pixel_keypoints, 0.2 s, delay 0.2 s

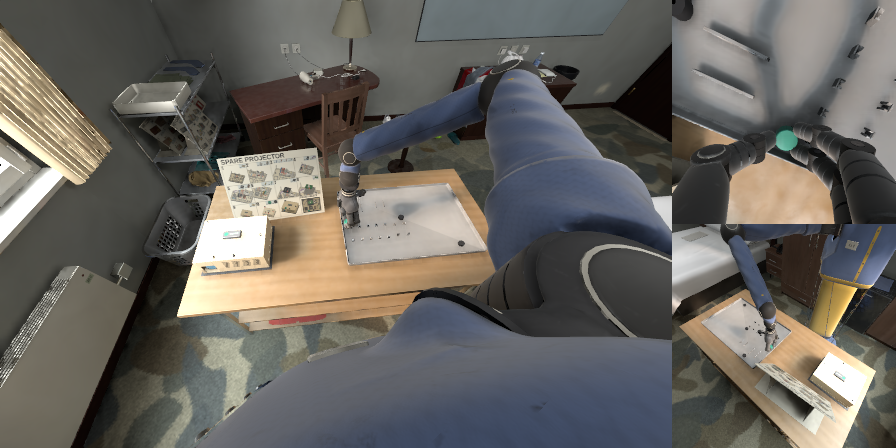R 52 -18 1037, 1 60 80, 46 71 -53, 19, tips 0 -21 176, 15 21 177, -15 20 178. Base. Head -26 53. Camera 1645, 0 -60 -80

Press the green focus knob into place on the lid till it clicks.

R511462480508486478511491485t500522491i500483494m500482493 B500500500
